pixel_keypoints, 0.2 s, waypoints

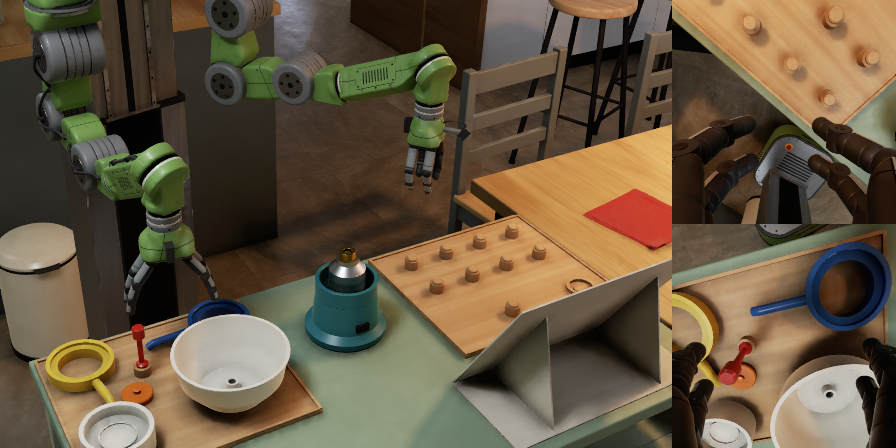R -294 128 1669, -2 85 52, 96 -14 26, 126, tips 18 -74 147, 18 74 147, -18 74 147, -18 -74 147. L 186 -95 1982, -2 85 53, -34 49 -80, 46, tips 18 31 147, 18 -31 147, -18 -30 146, -18 30 146. Base. Camera 1144, 2 -85 -53

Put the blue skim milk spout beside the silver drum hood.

R345517517309605523390596511r500500500 L590355500582441501590422499t500500500i500500500m500500500r500500500 B500500500
